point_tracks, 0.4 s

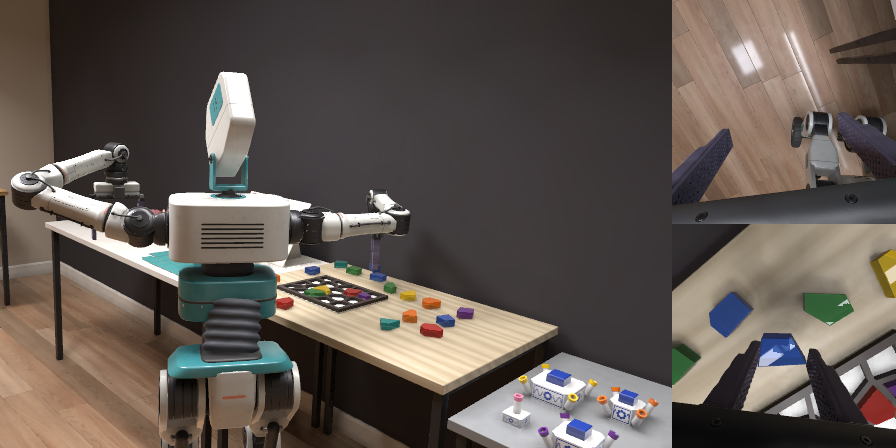R 146 154 2262, -4 98 20, 2 20 -98, 56. L -694 33 1893, -5 98 19, 87 -5 50, 128. Base. Camera 656, 5 -98 -19
0: (375.2, 232.6, 2.238)
1: (372.6, 260.8, 2.299)
2: (374.3, 266.1, 2.224)
10: (116.0, 196.1, 1.870)
11: (140.6, 232.1, 1.930)
12: (91.7, 234.8, 1.856)
base: (0.000, 0.000, 0.000)

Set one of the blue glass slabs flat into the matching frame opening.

0: (343.1, 232.6, 2.209)
1: (345.0, 262.0, 2.262)
2: (337.5, 265.8, 2.201)
10: (115.9, 196.1, 1.870)
11: (140.5, 232.1, 1.929)
12: (91.6, 234.8, 1.856)
